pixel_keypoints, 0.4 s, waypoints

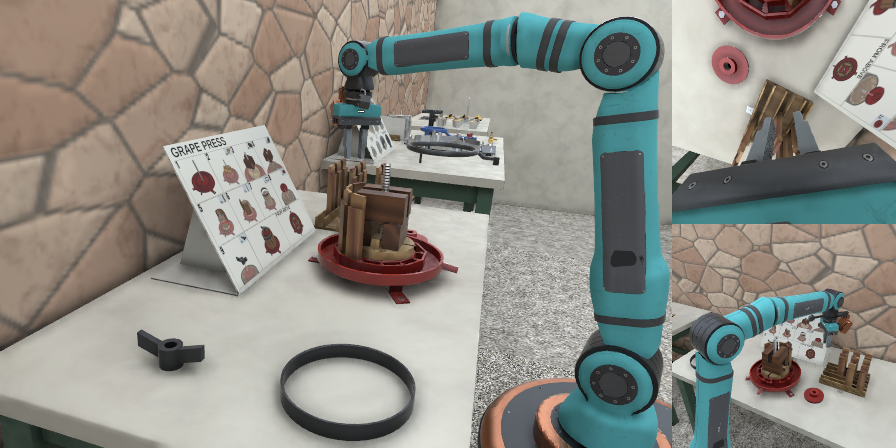R 46 -176 1255, -5 95 30, -93 6 -37, 27. Base. Camera 418, 5 -95 -30

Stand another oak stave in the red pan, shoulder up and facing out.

R519328565525398552508395575
